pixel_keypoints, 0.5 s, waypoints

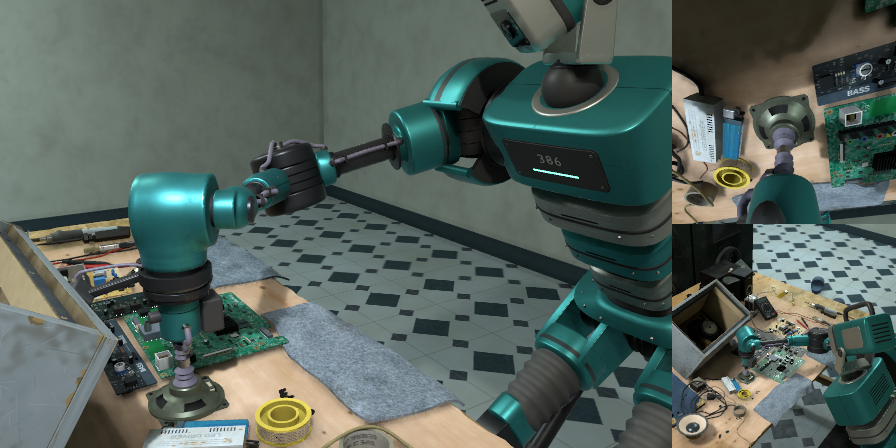R -156 163 593, 1 96 27, -52 -23 82, 0. Camera 1040, -1 -96 -27

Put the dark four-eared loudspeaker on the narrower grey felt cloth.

R341551496353720496348708496
